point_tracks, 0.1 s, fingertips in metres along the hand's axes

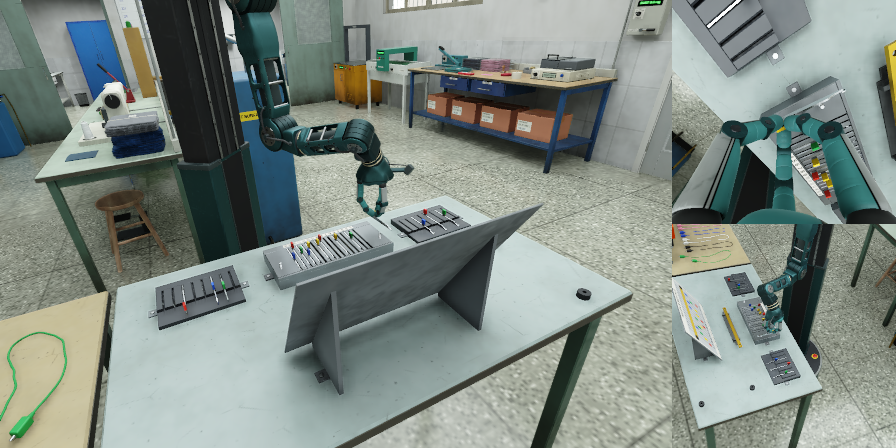R 112 -36 1027, 8 88 46, -57 42 -71, 2, tips 0 -10 152, 8 4 151, -8 5 152. Base. Camera 1375, -6 -88 -48
0: (373.6, 169.9, 0.971)
1: (376.7, 208.8, 1.035)
2: (372.8, 211.9, 1.019)
3 thumb: (0.000, -0.010, 0.152)
4 index: (0.008, 0.004, 0.151)
5 middle: (-0.008, 0.005, 0.152)
base: (0.000, 0.000, 0.000)

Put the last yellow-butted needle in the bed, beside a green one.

0: (356.1, 174.2, 0.954)
1: (360.0, 214.1, 1.015)
2: (356.3, 216.9, 1.000)
3 thumb: (0.000, -0.004, 0.149)
4 index: (0.003, 0.000, 0.148)
5 middle: (0.001, -0.001, 0.147)
